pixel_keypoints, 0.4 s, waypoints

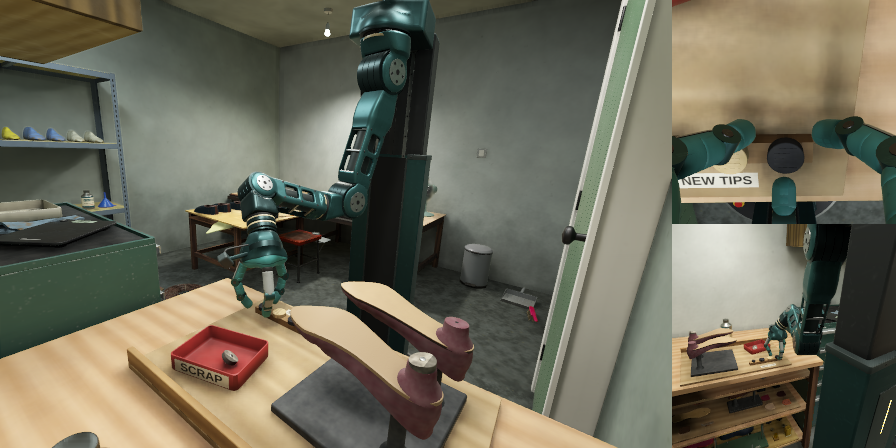R -156 169 674, -6 97 23, -41 -24 88, 47, tips 0 -32 153, 27 16 153, -27 16 152. Base. Camera 373, 5 -97 -24

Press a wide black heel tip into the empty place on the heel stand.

R427539502430628507424608497t500506500i495497500m503498501 B500500500
